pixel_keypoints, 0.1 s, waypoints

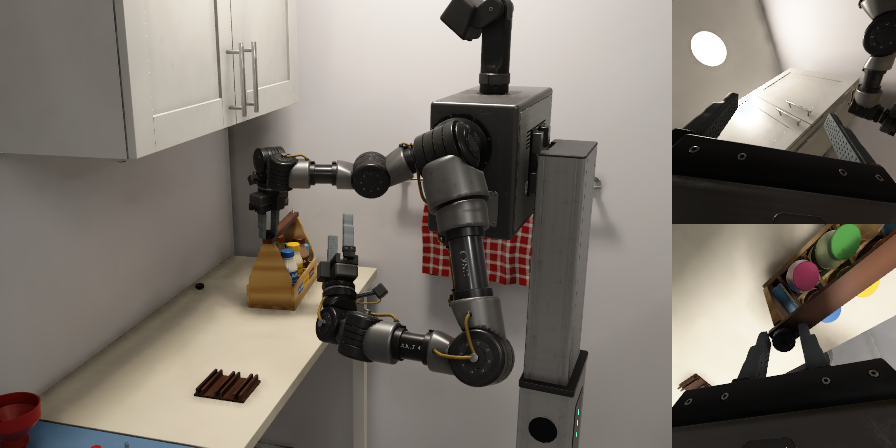R -189 23 2070, -5 94 33, 62 -23 75, 36. L 9 14 1555, 1 -91 40, -26 39 88, 110. Base. Camera 824, -1 -96 -28

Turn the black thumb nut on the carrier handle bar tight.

R430449503428514497436506502 L503589500495526500511490500 B500500500
